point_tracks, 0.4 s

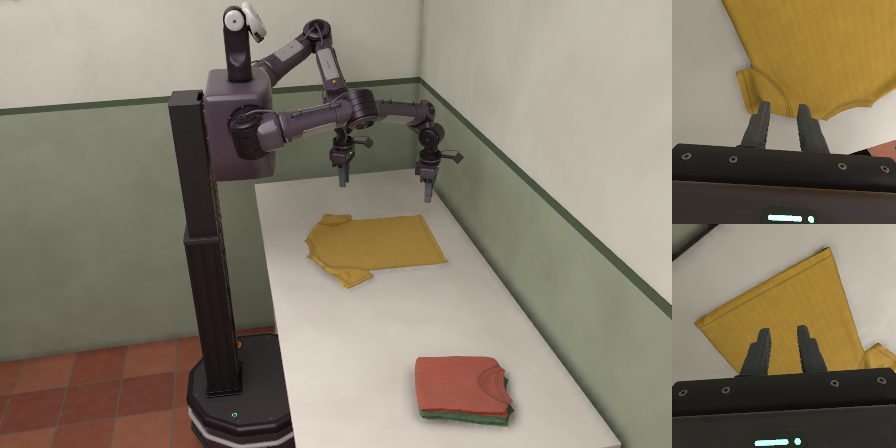R 299 -90 1964, 3 87 49, -25 49 -84, 28. L 28 -146 2073, 3 87 49, -31 47 -83, 29. Base. Camera 1087, -2 -87 -49
0: (429.3, 161.0, 1.905)
1: (428.4, 191.9, 1.984)
2: (426.6, 198.5, 1.944)
10: (342.5, 147.3, 2.015)
11: (341.1, 183.2, 2.053)
12: (345.4, 177.3, 2.093)
base: (0.000, 0.000, 0.000)

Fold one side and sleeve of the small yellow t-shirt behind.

0: (428.7, 159.8, 1.907)
1: (427.3, 190.7, 1.986)
2: (426.0, 197.3, 1.946)
10: (339.3, 147.6, 2.010)
11: (337.5, 183.4, 2.049)
12: (342.6, 177.5, 2.089)
